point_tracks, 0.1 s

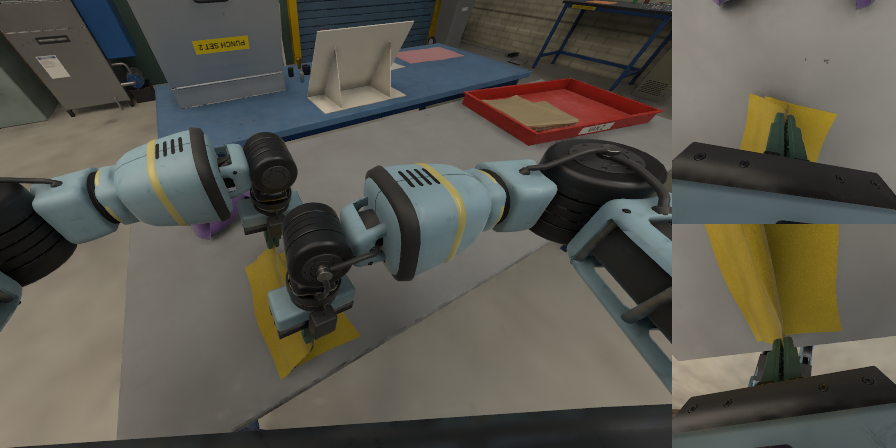R -42 180 399, -10 76 64, 88 -23 41, 3. L -138 38 526, -18 63 75, 89 -22 40, 3. Base. Head -3 48. Camera 488, 0 -67 -74
0: (312.0, 289.6, 0.322)
1: (303.0, 334.8, 0.394)
2: (315.7, 329.1, 0.403)
10: (270.5, 202.3, 0.436)
11: (276.8, 239.3, 0.531)
12: (266.5, 241.9, 0.522)
base: (0.000, 0.000, 0.000)
head: (-0.052, 0.840)

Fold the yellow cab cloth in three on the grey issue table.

0: (311.1, 289.9, 0.322)
1: (302.1, 335.2, 0.394)
2: (315.4, 329.2, 0.403)
10: (269.7, 202.4, 0.436)
11: (276.5, 239.3, 0.531)
12: (265.7, 242.1, 0.521)
base: (0.008, -0.021, 0.000)
